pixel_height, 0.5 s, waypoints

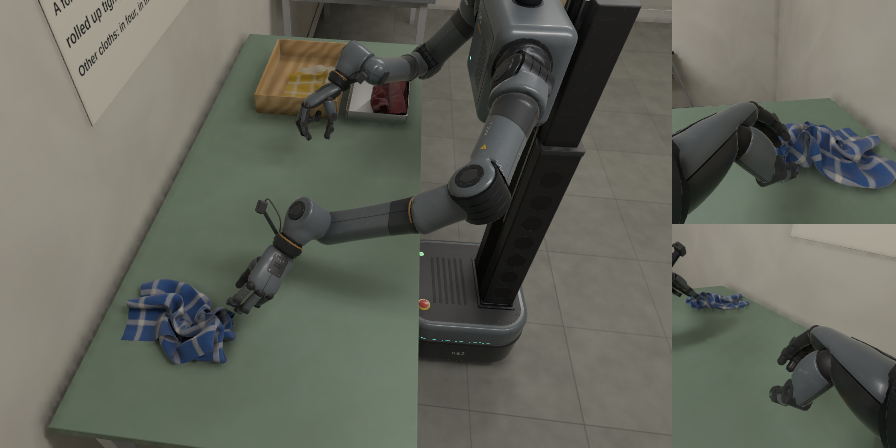R -44 819 1091, 0 90 -43, -98 -9 -17, 34, tips 17 22 124, 26 72 124, 6 72 124, -13 40 66. L -202 879 616, -65 76 2, 8 5 100, 34, tips 17 -22 123, 26 -72 125, 6 -72 125, -13 -40 67. Base. Camera 963, 1 73 68, 100 -1 0

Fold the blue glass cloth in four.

R317133144500500500501t500500500i500500500m500500500r500500500 L235294077506480509501t500500500i500500500r500500499 B500500500
